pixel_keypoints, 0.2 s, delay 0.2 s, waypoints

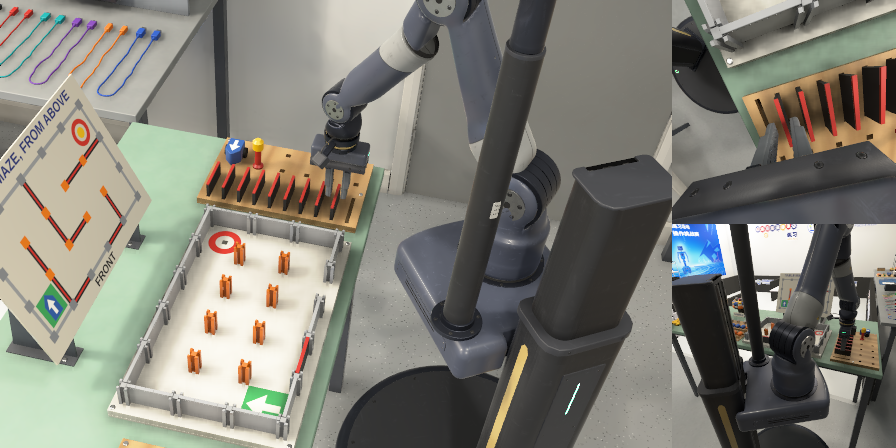R 2 -69 1715, -7 73 68, -98 -19 11, 20. Base. Camera 1168, 7 -73 -68

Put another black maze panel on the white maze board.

R503389507508459506490454506 B500500500
